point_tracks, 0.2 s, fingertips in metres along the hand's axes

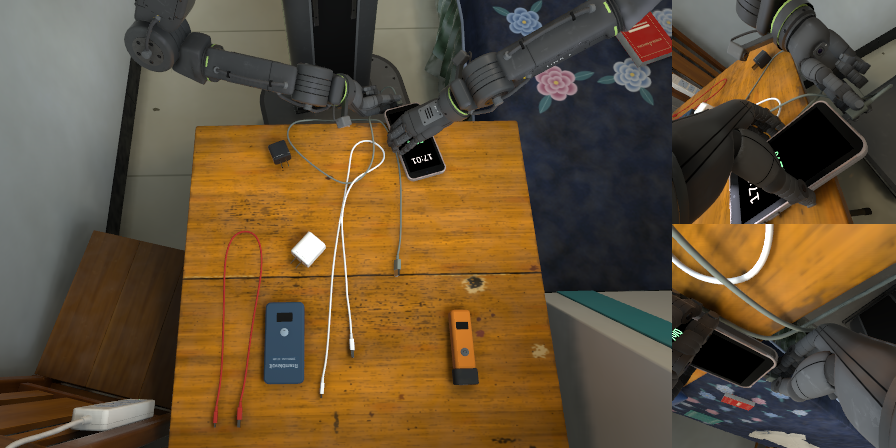R 122 -254 1036, 98 -16 12, -9 17 98, 1, tips 11 33 105, 20 45 106, 6 48 105, -9 36 47, -18 35 42. L 152 -180 1000, -2 26 96, 96 -26 9, 73, tips 13 4 105, 17 -81 105, 3 -82 105, -11 -82 102, -23 -74 92. Base. Camera 1551, 0 -34 -94
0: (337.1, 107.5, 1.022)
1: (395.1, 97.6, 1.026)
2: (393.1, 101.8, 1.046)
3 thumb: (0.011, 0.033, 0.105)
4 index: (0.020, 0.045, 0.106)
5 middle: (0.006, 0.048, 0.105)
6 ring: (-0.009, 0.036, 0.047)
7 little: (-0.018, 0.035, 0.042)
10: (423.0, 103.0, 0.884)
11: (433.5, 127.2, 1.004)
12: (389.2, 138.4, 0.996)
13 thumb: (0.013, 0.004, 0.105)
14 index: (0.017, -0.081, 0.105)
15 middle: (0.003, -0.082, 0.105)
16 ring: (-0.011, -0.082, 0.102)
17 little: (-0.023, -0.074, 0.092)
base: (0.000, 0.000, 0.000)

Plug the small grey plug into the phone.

0: (337.7, 108.4, 1.021)
1: (395.8, 98.6, 1.025)
2: (393.8, 102.6, 1.044)
3 thumb: (0.015, 0.053, 0.097)
4 index: (0.017, 0.034, 0.102)
5 middle: (0.005, 0.041, 0.102)
10: (422.7, 103.2, 0.885)
11: (430.0, 127.9, 1.004)
12: (392.8, 137.4, 0.998)
13 thumb: (0.015, -0.041, 0.101)
14 index: (0.017, -0.055, 0.104)
15 middle: (0.004, -0.068, 0.105)
16 ring: (-0.011, -0.077, 0.103)
